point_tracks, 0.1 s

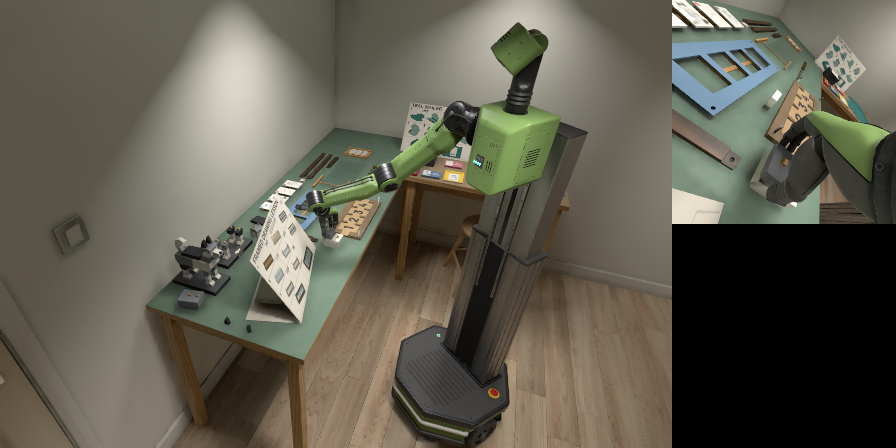R -30 29 1736, 10 86 50, 40 -49 77, 59, tips 15 9 125, 24 84 126, 7 84 125, -10 40 61. Base. Camera 1072, 2 -82 -57
0: (324.7, 204.8, 1.676)
1: (324.0, 234.5, 1.705)
2: (331.7, 225.1, 1.767)
3: (0.015, 0.009, 0.125)
4: (0.024, 0.084, 0.126)
5: (0.007, 0.084, 0.125)
6: (-0.010, 0.040, 0.061)
base: (0.000, 0.000, 0.000)

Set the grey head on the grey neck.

0: (324.7, 204.8, 1.676)
1: (323.9, 234.6, 1.704)
2: (331.7, 225.0, 1.767)
3: (0.015, 0.009, 0.124)
6: (-0.010, 0.040, 0.065)
